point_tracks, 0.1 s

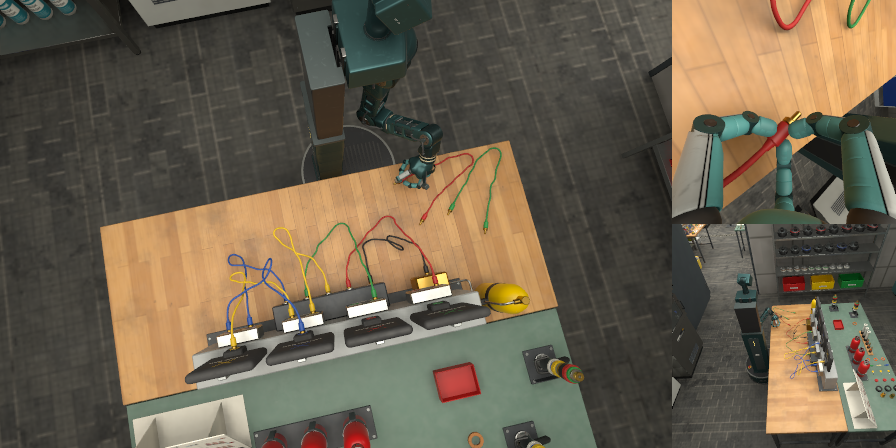R 252 -169 1473, -54 39 75, -75 -63 -22, 17, tips 0 -18 135, 13 7 134, -15 9 135. Base. Camera 1482, 0 -14 -99
0: (420.9, 164.5, 1.383)
1: (402.5, 183.0, 1.477)
2: (395.8, 176.8, 1.469)
3: (0.000, -0.018, 0.135)
4: (0.013, 0.007, 0.134)
5: (-0.015, 0.009, 0.135)
base: (0.000, 0.000, 0.000)

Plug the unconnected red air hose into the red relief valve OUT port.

0: (420.7, 164.6, 1.383)
1: (400.9, 181.7, 1.475)
2: (396.9, 178.1, 1.470)
3: (0.000, -0.015, 0.133)
5: (-0.011, 0.005, 0.132)
